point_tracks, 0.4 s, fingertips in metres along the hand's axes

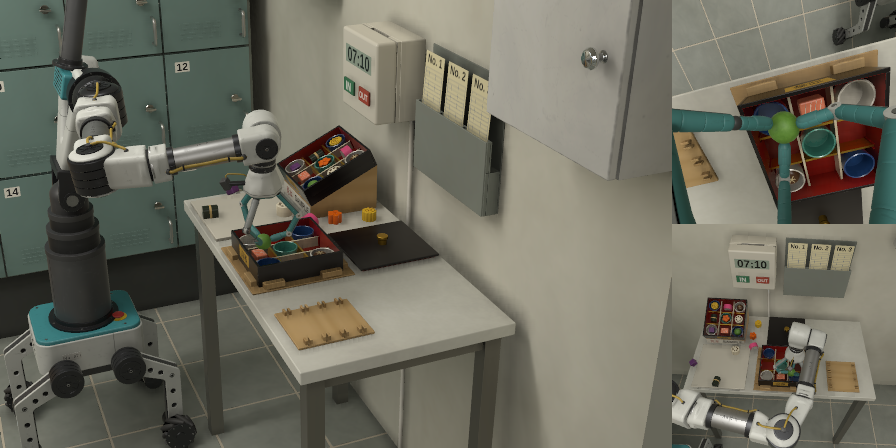R -165 58 2176, -2 89 46, 36 -42 83, 29, tips 0 -20 166, 19 11 167, -17 11 167. Base. Camera 1047, 0 -90 -43
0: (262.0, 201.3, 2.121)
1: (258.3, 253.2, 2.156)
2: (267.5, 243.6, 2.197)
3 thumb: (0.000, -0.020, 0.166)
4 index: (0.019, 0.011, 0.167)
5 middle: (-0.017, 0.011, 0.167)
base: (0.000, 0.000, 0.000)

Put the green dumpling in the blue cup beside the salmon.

0: (266.8, 213.6, 2.119)
1: (264.9, 264.7, 2.156)
2: (271.5, 258.3, 2.184)
3 thumb: (0.000, -0.015, 0.164)
4 index: (0.009, 0.005, 0.162)
5 middle: (-0.008, 0.006, 0.163)
